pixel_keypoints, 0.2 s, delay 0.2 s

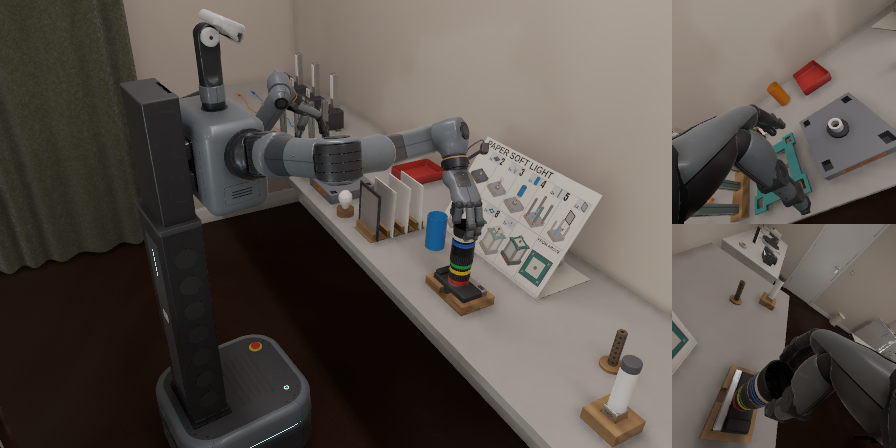R 307 5 1357, 0 86 52, 18 51 -84, 64, tips 16 6 124, 27 86 125, 6 88 125, -13 41 60. L -83 -292 1933, 0 86 51, -84 28 -47, 96, tips 17 13 122, 29 -106 123, 6 -107 125, -18 -107 121. Base. Camera 902, 0 -86 -51

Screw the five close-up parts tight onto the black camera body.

R634435500621490497633515502t501500500i500500500m500500500r500499505 L474320500 B500500500
